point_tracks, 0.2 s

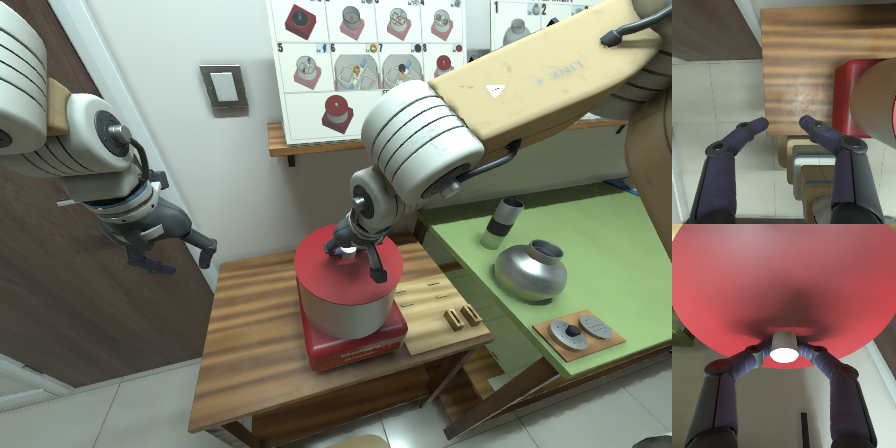R 27 54 466, -13 38 91, -97 14 -20, 24, tips 0 -20 145, 0 20 146. L -254 70 379, -8 62 78, 96 -15 22, 35, tips 0 26 146, 0 -26 147. Base. Head -14 38. Camera 615, 0 -79 -62
0: (362.1, 227.8, 0.356)
1: (358.1, 247.0, 0.470)
2: (337.9, 250.6, 0.462)
3: (0.000, -0.020, 0.145)
4: (0.000, 0.020, 0.146)
10: (143.8, 219.3, 0.286)
11: (203.0, 261.3, 0.386)
12: (166.6, 267.6, 0.373)
13: (0.000, 0.026, 0.146)
14: (0.000, -0.026, 0.147)
base: (0.000, 0.000, 0.000)
head: (-0.245, 0.663)

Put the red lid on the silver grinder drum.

0: (362.1, 228.4, 0.357)
1: (355.0, 248.0, 0.469)
2: (341.0, 250.5, 0.463)
3: (0.000, -0.018, 0.145)
4: (0.000, 0.017, 0.145)
10: (143.6, 219.4, 0.286)
11: (203.0, 261.4, 0.386)
12: (166.2, 267.7, 0.373)
head: (-0.244, 0.663)
